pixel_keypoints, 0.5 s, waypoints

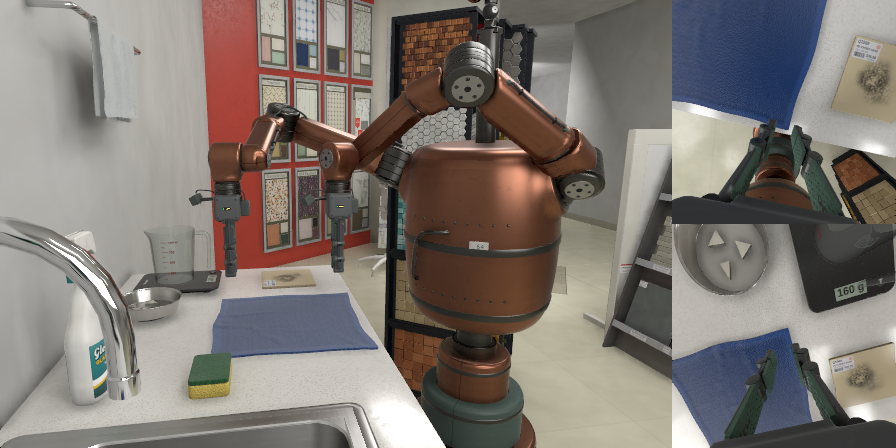R -261 105 1149, 0 98 19, -15 -19 97, 28. L 4 98 1186, 0 98 19, -14 -19 97, 28. Camera 421, 0 -98 -19

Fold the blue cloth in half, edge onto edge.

R395533511396607511398597511 L500528510499590510502599510
